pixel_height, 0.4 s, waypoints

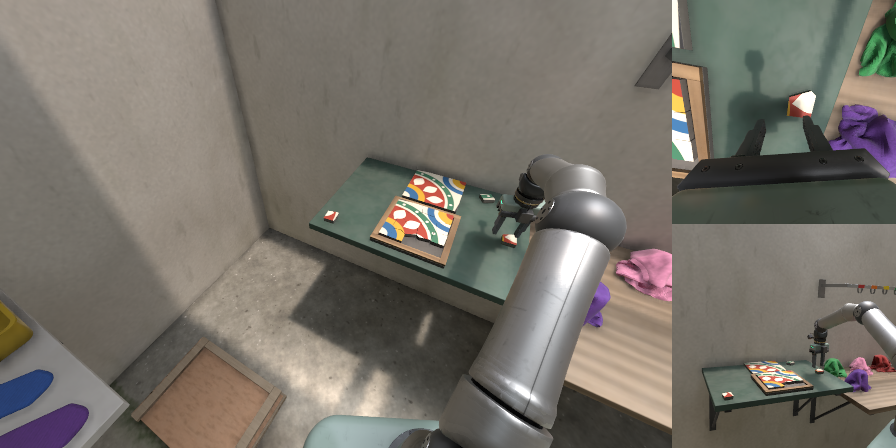R 526 608 592, 0 100 1, 97 1 -23, 53. Camera 666, 0 70 72, 100 0 0

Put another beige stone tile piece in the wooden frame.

R512233043500521500500
